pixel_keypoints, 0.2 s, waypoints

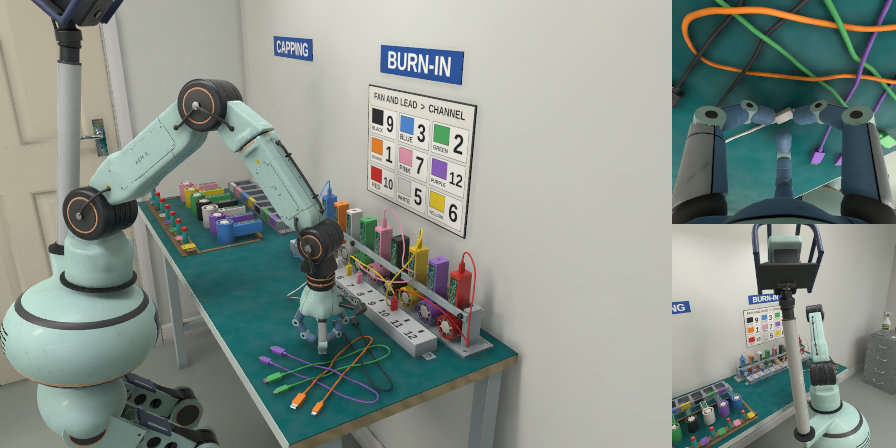R -32 262 1170, 0 92 40, -82 22 -52, 23, tips 0 -19 132, 17 10 133, -17 10 133. Base. Camera 683, -1 -93 -37

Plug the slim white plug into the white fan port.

R484612503493678503476688503t500500501i499500500m500500500 B500500500
